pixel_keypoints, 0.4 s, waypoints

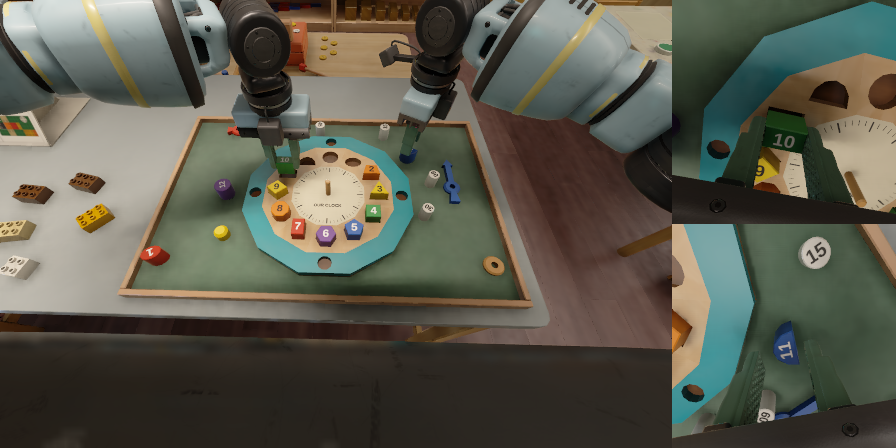R 150 -165 513, 0 49 87, 50 -75 42, 35. L -96 -120 485, 0 50 87, 100 2 -1, 32. Base. Head 1 60. Camera 423, 0 -50 -87

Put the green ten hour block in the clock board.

R588307541566400533576375532 L437332534462414527439413527 B500500500
